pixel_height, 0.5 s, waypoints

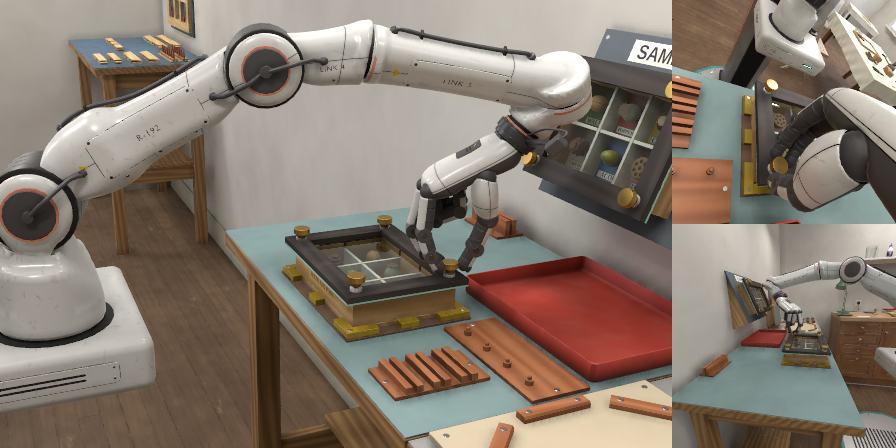R 178 462 1159, 0 100 1, -100 0 9, 17, tips 20 48 176, 34 87 178, 9 86 177, -15 61 80, -31 59 72. Base. Camera 555, 0 33 94, 100 -1 0

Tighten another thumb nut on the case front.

R451257094500441499511t501493500i500506500m500507500r500497504l501498505 B500500500
